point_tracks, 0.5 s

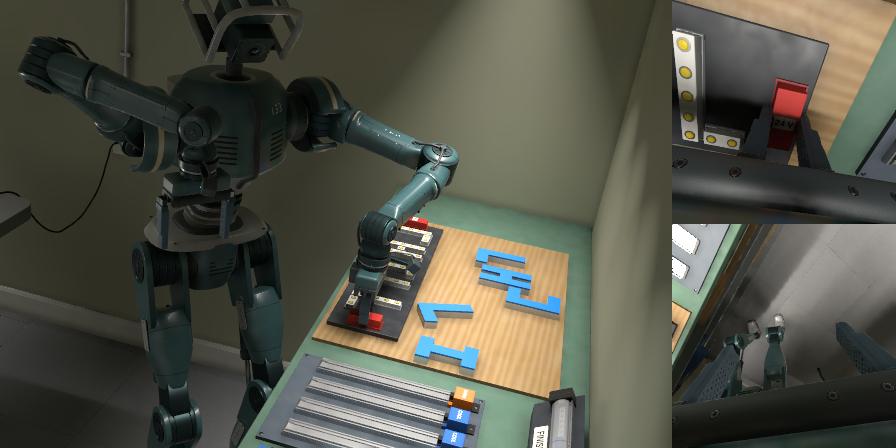R -256 21 1528, -12 90 42, -82 14 -55, 110. L 64 196 1826, -11 90 43, -26 39 -88, 27. Base. Camera 977, 12 -90 -42
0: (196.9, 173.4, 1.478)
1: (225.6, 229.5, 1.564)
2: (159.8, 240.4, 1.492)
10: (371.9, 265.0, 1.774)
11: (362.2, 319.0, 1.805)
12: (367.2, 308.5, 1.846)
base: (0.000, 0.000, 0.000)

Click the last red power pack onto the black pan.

0: (197.2, 174.0, 1.477)
1: (225.8, 230.1, 1.563)
2: (160.0, 241.1, 1.492)
10: (370.7, 272.3, 1.781)
11: (361.7, 324.8, 1.816)
12: (365.6, 316.4, 1.849)
